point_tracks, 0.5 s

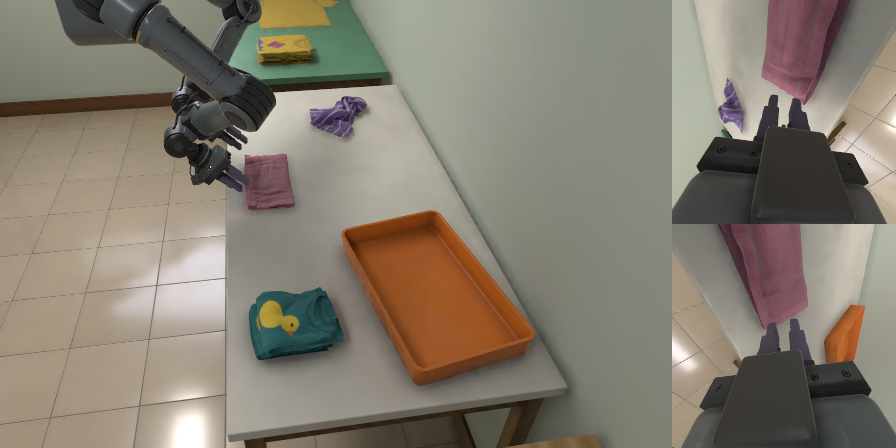R -263 -112 1493, 69 49 53, 71 -61 -36, 18. L -296 -254 1667, 70 49 53, -70 62 36, 18. Base. Camera 933, 0 -78 -63
0: (205.2, 158.9, 1.429)
1: (236.1, 187.0, 1.500)
2: (245.0, 178.2, 1.486)
10: (208.1, 118.6, 1.604)
11: (235.9, 145.5, 1.674)
12: (243.8, 137.2, 1.661)
base: (0.000, 0.000, 0.000)

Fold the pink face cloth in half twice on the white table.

0: (208.0, 153.1, 1.435)
1: (233.4, 185.6, 1.513)
2: (250.0, 171.9, 1.485)
10: (215.2, 112.7, 1.607)
11: (238.3, 143.4, 1.681)
12: (251.1, 131.8, 1.664)
